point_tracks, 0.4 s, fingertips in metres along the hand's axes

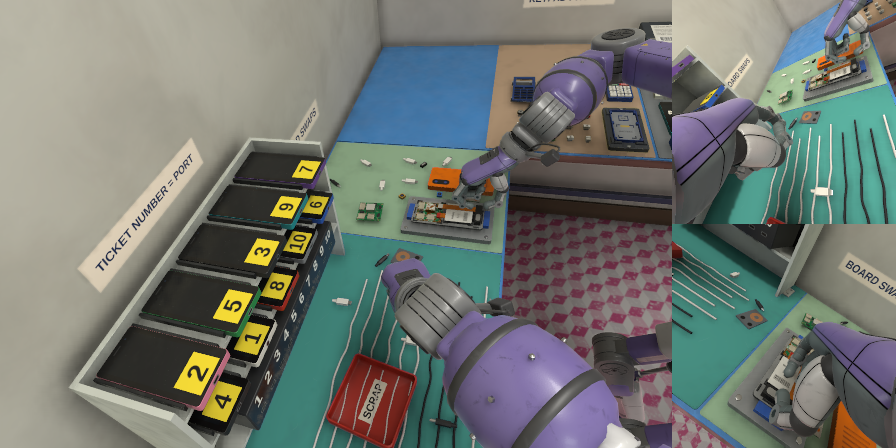R 300 -31 897, 13 78 61, -98 -1 22, 8, tips 17 30 106, 18 63 108, 6 43 74, -10 40 66. L 124 131 673, 13 60 79, 23 76 -61, 0, tips 33 -78 94, 29 -110 122, 5 -40 64, -10 -37 59. Base. Camera 719, -15 -68 -71
0: (481.8, 158.4, 0.824)
1: (484.0, 208.2, 0.894)
2: (470.1, 208.1, 0.900)
3 thumb: (0.017, 0.030, 0.106)
4 index: (0.018, 0.063, 0.108)
5 middle: (0.006, 0.043, 0.074)
6 ring: (-0.010, 0.040, 0.066)
10: (414.6, 266.6, 0.578)
11: (415.2, 311.2, 0.667)
12: (410.9, 300.2, 0.679)
13 thumb: (0.033, -0.078, 0.094)
14 index: (0.029, -0.110, 0.122)
15 middle: (0.005, -0.040, 0.064)
16 ring: (-0.010, -0.037, 0.059)
base: (0.000, 0.000, 0.000)

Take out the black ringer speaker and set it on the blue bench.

0: (481.0, 168.8, 0.840)
1: (483.9, 216.9, 0.910)
2: (468.9, 216.7, 0.917)
3 thumb: (0.017, 0.028, 0.106)
4 index: (0.018, 0.065, 0.108)
5 middle: (0.007, 0.043, 0.074)
6 ring: (-0.010, 0.041, 0.066)
13 thumb: (0.033, -0.079, 0.094)
